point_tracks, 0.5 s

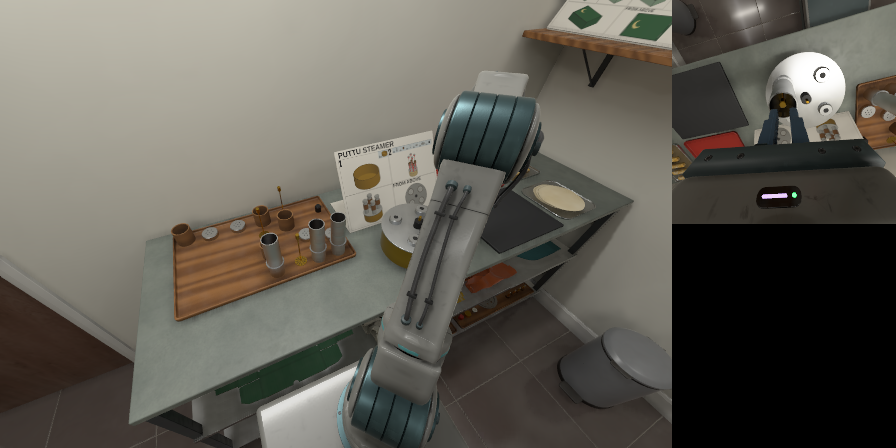R 344 -114 732, 0 71 70, -97 19 -18, 16. Base. Head -23 44. Camera 1545, 0 -71 -70
0: (474.9, 142.0, 0.647)
1: (464.5, 181.0, 0.735)
2: (453.1, 183.0, 0.728)
base: (0.000, 0.000, 0.000)
head: (-0.403, 0.775)

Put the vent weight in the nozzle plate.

0: (430.7, 126.2, 0.666)
1: (427.6, 165.8, 0.754)
2: (412.9, 166.1, 0.754)
